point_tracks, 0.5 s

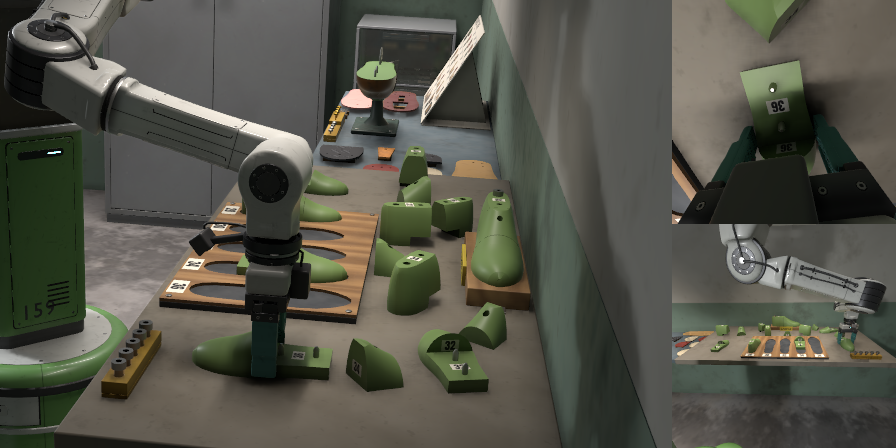R -82 156 1291, -5 95 31, -7 30 -95, 72. Base. Camera 566, 5 -95 -31
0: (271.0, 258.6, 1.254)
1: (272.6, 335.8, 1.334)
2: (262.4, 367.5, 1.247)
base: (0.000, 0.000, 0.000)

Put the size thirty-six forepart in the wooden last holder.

0: (275.0, 216.0, 1.272)
1: (260.2, 297.1, 1.343)
2: (284.0, 320.7, 1.274)
